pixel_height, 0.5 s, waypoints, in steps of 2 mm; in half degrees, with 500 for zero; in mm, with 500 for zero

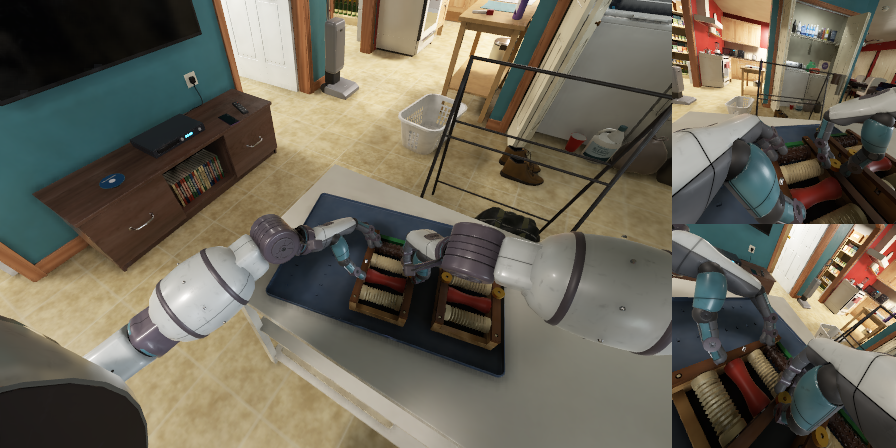R 191 616 373, 0 100 -5, -9 5 99, 13, tips 22 42 152, 34 75 154, 8 76 154. L 76 615 415, 63 74 -22, -42 9 -90, 77, tips 26 -11 154, 34 -109 155, 10 -108 154. Camera 1472, 0 76 65, 100 0 0

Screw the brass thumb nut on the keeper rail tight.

R413271428501617499487t501519493i498490497m500488495 L365258426501500500504t496504500i500500500m499500500
